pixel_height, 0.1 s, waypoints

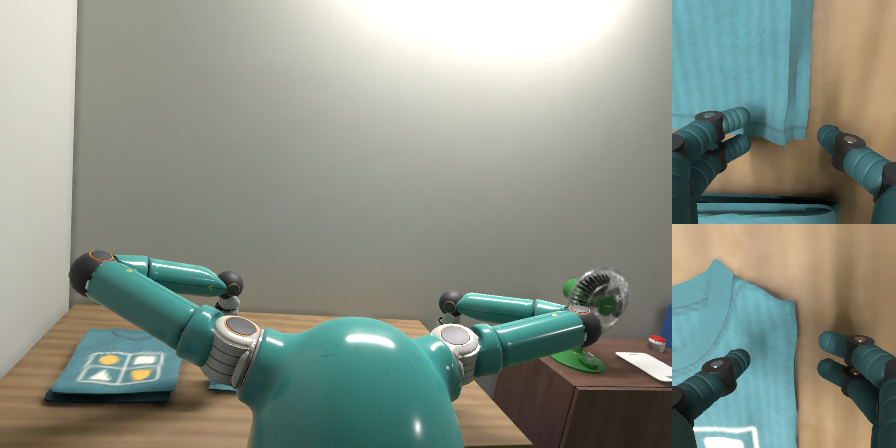R 373 612 1110, 0 100 3, 14 3 -99, 50, tips 0 -34 145, 12 33 146, -12 33 146. L -216 612 1024, 0 100 3, 15 3 -99, 50, tips 0 34 145, 12 -33 147, -12 -33 147. Base. Camera 669, 3 18 98, 99 -14 0

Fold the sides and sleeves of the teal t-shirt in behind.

R430369087500524501500t500500500i500500500m500500500 L231355087499476499501t500501500i500499500m500500500 B500500500
